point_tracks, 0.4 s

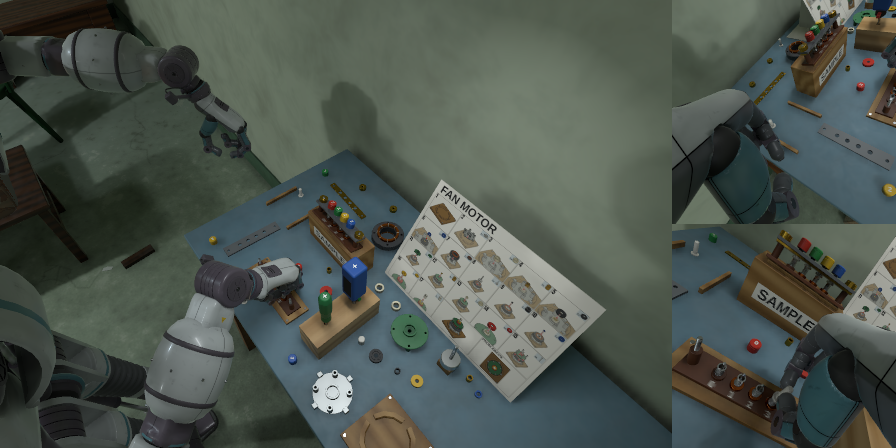R -128 173 1081, 7 58 81, 80 -52 30, 0, tips 24 43 133, 28 69 136, 9 54 87. L -301 -186 1187, -16 77 61, -98 -9 -15, 8, tips 24 -38 133, 26 -78 135, 9 -54 93. Base. Camera 999, -2 -62 -79
0: (274.8, 268.4, 0.984)
1: (280.4, 294.4, 1.078)
2: (287.0, 289.9, 1.084)
3: (0.024, 0.043, 0.133)
4: (0.028, 0.069, 0.136)
5: (0.009, 0.054, 0.087)
10: (225.4, 114.6, 1.114)
11: (219.8, 154.6, 1.185)
12: (230.2, 155.7, 1.189)
13: (0.024, -0.038, 0.133)
14: (0.026, -0.078, 0.135)
15: (0.009, -0.054, 0.093)
base: (0.000, 0.000, 0.000)

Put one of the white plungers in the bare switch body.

0: (275.0, 261.2, 0.953)
1: (279.9, 289.2, 1.047)
2: (287.8, 283.8, 1.054)
3: (0.024, 0.039, 0.133)
4: (0.027, 0.074, 0.136)
5: (0.009, 0.054, 0.086)
10: (257.5, 124.0, 1.104)
11: (251.7, 161.7, 1.185)
12: (261.8, 163.2, 1.186)
15: (0.008, -0.054, 0.092)
